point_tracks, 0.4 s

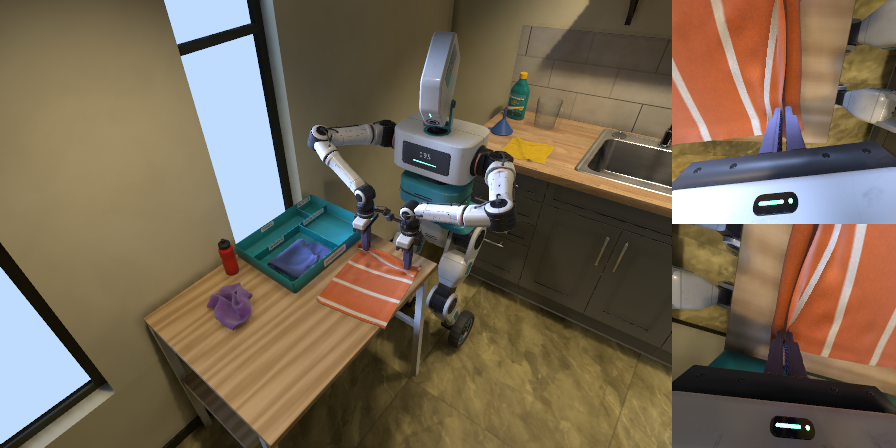R 126 93 1658, 7 79 61, -52 55 -65, 4. L 275 158 1562, 6 79 61, 51 -55 66, 7. Base. Camera 1132, -7 -78 -62
0: (365.1, 222.7, 1.585)
1: (367.1, 244.0, 1.666)
2: (364.3, 247.5, 1.650)
10: (407.9, 240.2, 1.489)
11: (407.8, 261.8, 1.571)
12: (405.1, 266.1, 1.554)
base: (0.000, 0.000, 0.000)

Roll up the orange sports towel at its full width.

0: (365.0, 223.0, 1.586)
1: (366.8, 244.5, 1.667)
2: (364.6, 247.4, 1.654)
10: (409.1, 239.1, 1.496)
11: (410.6, 258.1, 1.589)
12: (404.7, 267.4, 1.551)
